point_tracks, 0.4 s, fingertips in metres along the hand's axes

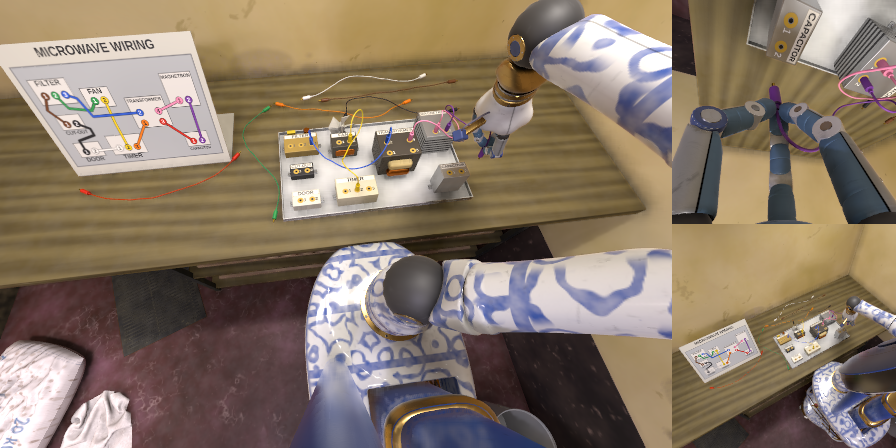R 325 -177 557, 27 24 93, 0 -97 25, 1, tips 0 -17 145, 3 0 148, -4 -3 147. Base. Head -7 66. Camera 1454, 0 -41 -91
0: (505.3, 103.3, 0.444)
1: (486.4, 145.0, 0.554)
2: (485.0, 136.3, 0.559)
3 thumb: (0.000, -0.017, 0.145)
4 index: (0.003, 0.000, 0.148)
5 middle: (-0.004, -0.003, 0.147)
base: (0.000, 0.000, 0.000)
head: (-0.120, 1.149)

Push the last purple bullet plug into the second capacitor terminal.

0: (494.2, 121.2, 0.467)
1: (471.9, 159.2, 0.580)
2: (473.2, 144.9, 0.585)
3 thumb: (0.000, -0.008, 0.141)
4 index: (-0.016, -0.009, 0.134)
5 middle: (0.017, -0.009, 0.134)
